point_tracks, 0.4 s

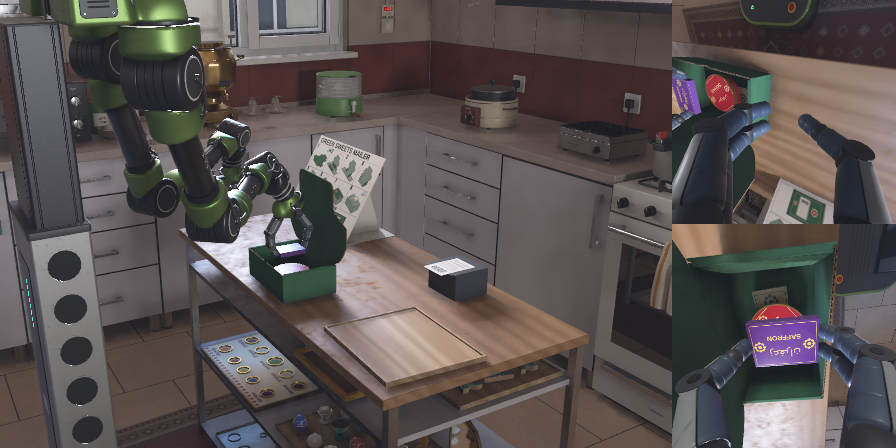R -125 62 2069, 1 95 31, -88 15 -44, 69, tips 0 -43 145, 12 43 147, -12 43 147. L -279 -29 2241, 20 98 -1, -48 11 87, 30, tips 0 25 145, 12 -23 146, -12 -23 146. Base. Camera 1631, 0 -95 -32
0: (287.4, 203.1, 2.032)
1: (303.3, 243.2, 2.088)
2: (273.4, 248.4, 2.049)
3: (0.000, -0.043, 0.145)
4: (0.012, 0.043, 0.147)
5: (-0.012, 0.043, 0.147)
10: (231.4, 172.8, 2.243)
11: (236.6, 214.0, 2.263)
12: (242.9, 211.9, 2.219)
13: (0.000, 0.025, 0.145)
14: (0.012, -0.023, 0.146)
15: (-0.012, -0.023, 0.146)
base: (0.000, 0.000, 0.000)

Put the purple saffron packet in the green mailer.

0: (288.7, 222.4, 2.075)
1: (301.9, 261.4, 2.129)
2: (277.5, 266.1, 2.097)
3: (0.000, -0.025, 0.143)
4: (0.012, 0.028, 0.146)
5: (-0.012, 0.029, 0.146)
10: (231.5, 172.8, 2.242)
11: (236.6, 214.0, 2.263)
12: (242.9, 211.9, 2.219)
13: (0.000, 0.024, 0.145)
15: (-0.012, -0.022, 0.146)
